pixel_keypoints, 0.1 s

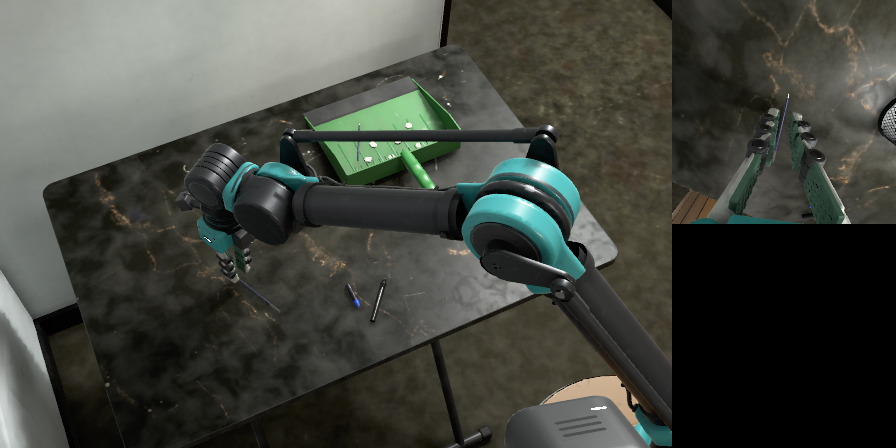R -170 75 1473, 2 57 82, 66 -63 42, 14. Camera 2059, -2 -57 -82

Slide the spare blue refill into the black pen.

R391514516393580515407561515
